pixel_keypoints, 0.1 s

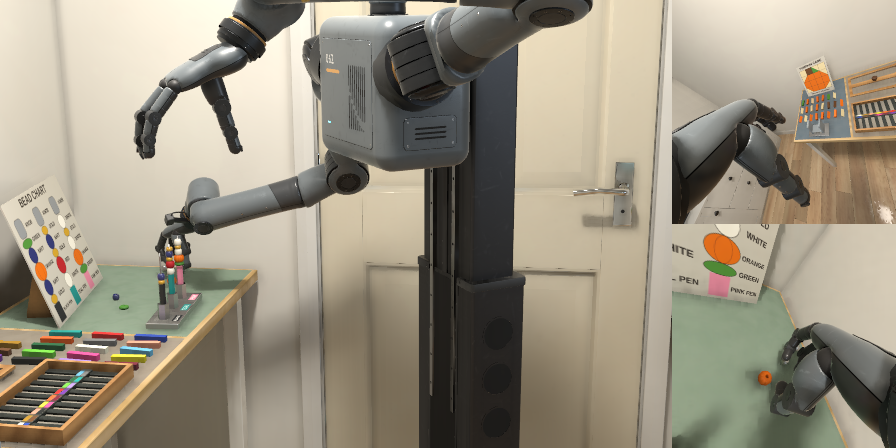R -388 103 2171, -3 96 27, -64 -23 73, 18, tips 17 22 108, 26 70 109, 6 44 75, -13 40 67. L -188 -102 1163, -4 97 22, 93 -5 37, 96, tips 17 13 122, 29 -106 123, 6 -107 125, -18 -107 121. Base. Camera 639, -2 -97 -23

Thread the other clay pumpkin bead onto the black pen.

R338496500343571499334563502t500500500i500500500m500500500r500500500 L355240500 B500500500
